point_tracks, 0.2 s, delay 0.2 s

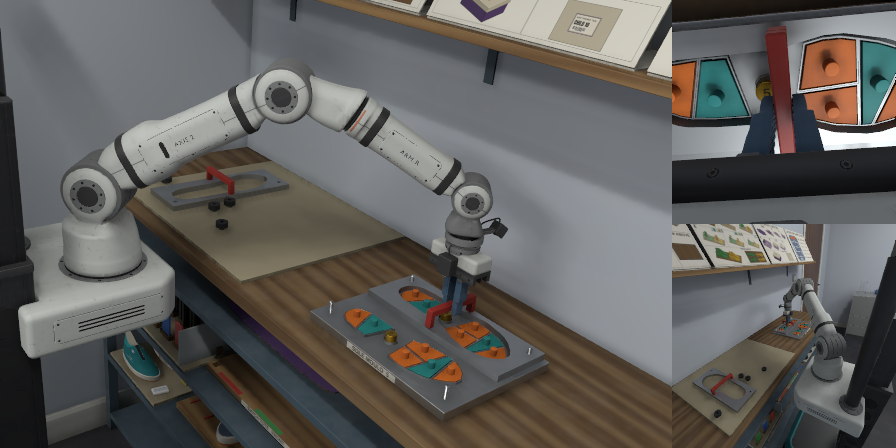R 219 153 1421, -9 91 41, 62 37 -69, 14. Base. Camera 763, 9 -91 -41
0: (461.3, 247.3, 1.372)
1: (444.8, 300.4, 1.433)
2: (457.8, 308.4, 1.409)
base: (0.000, 0.000, 0.000)

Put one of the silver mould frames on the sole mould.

0: (460.8, 248.0, 1.372)
1: (442.1, 299.6, 1.437)
2: (459.7, 310.5, 1.405)
